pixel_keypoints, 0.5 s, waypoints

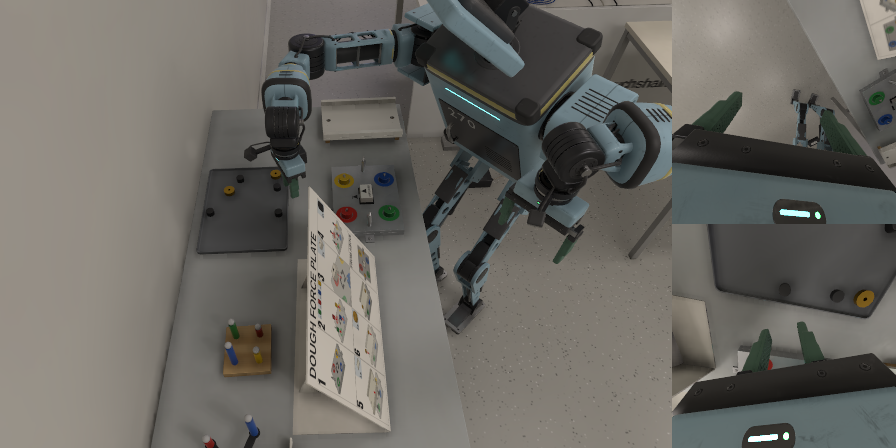R -115 -94 1247, 2 64 77, -44 -69 58, 37. L 362 23 907, 1 63 77, -66 -58 48, 110. Base. Camera 1006, -1 -63 -77

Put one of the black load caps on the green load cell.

R435413522441476519440451521 L714451500
